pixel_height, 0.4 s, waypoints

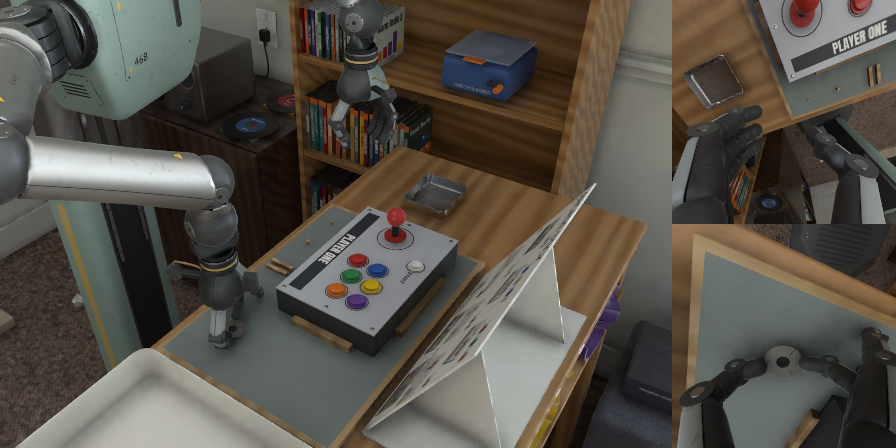R -194 800 782, 1 100 3, 18 -3 98, 32, tips 0 -27 129, 23 89 140, 0 23 130, -23 91 139. L 36 614 1105, 1 100 0, -88 1 -48, 50, tips 0 34 145, 23 -33 147, 0 -33 147, -23 -33 146. Base. Camera 819, -1 60 80, 100 2 0

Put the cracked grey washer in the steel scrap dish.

R228309063499500500485t500502500i500496501m500495499r500501500 L361135206500500500501t500501500i500500500m500500500r500500500 B500500500
